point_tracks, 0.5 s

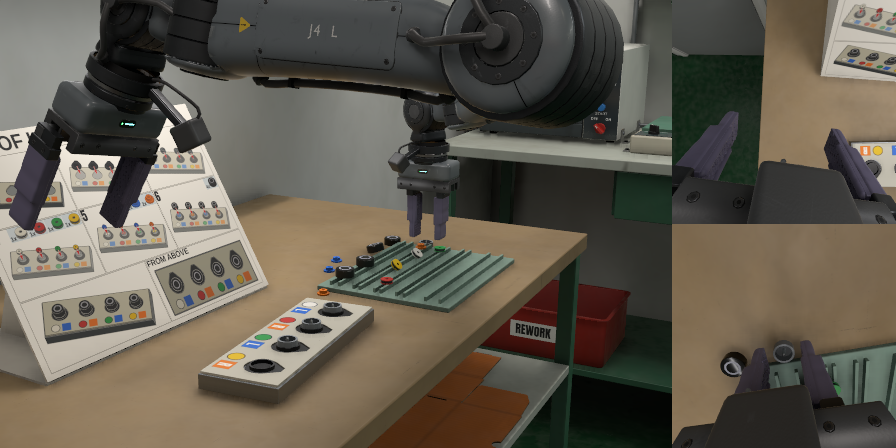R 158 11 1593, 1 97 24, 87 11 -47, 36. L -250 -12 875, -43 84 32, 58 -2 82, 94. Base. Camera 430, 0 -97 -24
0: (427.7, 160.6, 1.563)
1: (411.8, 227.4, 1.606)
2: (441.5, 231.1, 1.579)
10: (115.1, 97.4, 0.836)
11: (117.2, 209.6, 0.921)
12: (19.2, 210.6, 0.829)
base: (0.000, 0.000, 0.000)

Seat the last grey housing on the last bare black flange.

0: (427.3, 167.9, 1.566)
1: (420.8, 235.6, 1.600)
2: (431.5, 237.0, 1.591)
10: (114.9, 97.2, 0.836)
11: (117.2, 209.4, 0.922)
12: (19.3, 210.6, 0.829)
